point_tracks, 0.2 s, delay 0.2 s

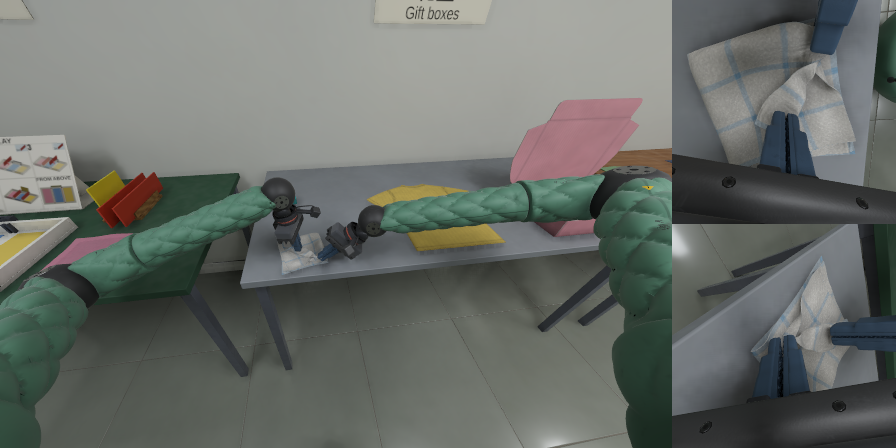R -43 102 715, -71 53 47, -70 -61 -38, 2. L -124 74 729, 13 73 67, -16 68 -71, 1. Base. Camera 551, 0 -78 -63
0: (349.4, 236.1, 0.659)
1: (324.1, 256.7, 0.719)
2: (319.1, 252.9, 0.710)
10: (286.7, 218.3, 0.648)
11: (296.0, 248.2, 0.721)
12: (297.9, 243.3, 0.736)
base: (0.000, 0.000, 0.000)

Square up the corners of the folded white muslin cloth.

0: (349.4, 236.1, 0.659)
1: (323.9, 256.6, 0.719)
2: (319.3, 253.1, 0.711)
10: (285.2, 219.1, 0.643)
11: (295.3, 248.3, 0.718)
12: (297.1, 243.5, 0.732)
